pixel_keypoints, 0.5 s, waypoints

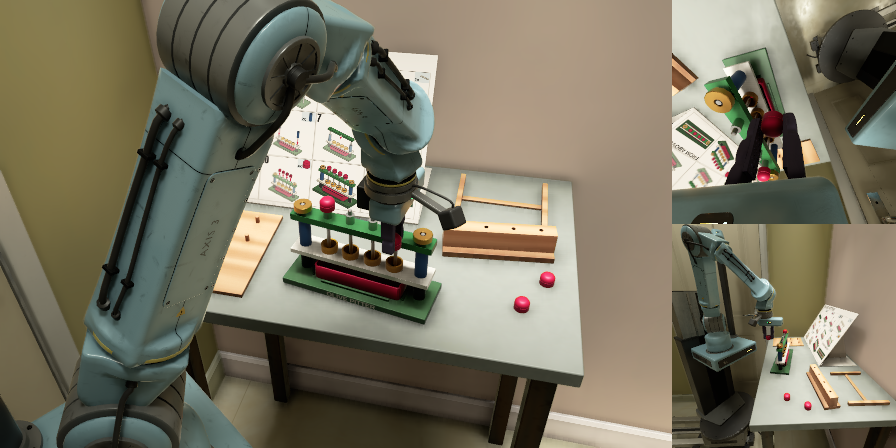R 75 26 879, 3 78 62, -43 57 -70, 23. Base. Camera 736, -3 -79 -62

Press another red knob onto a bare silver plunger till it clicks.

R511360567517457556509474567 B500500500
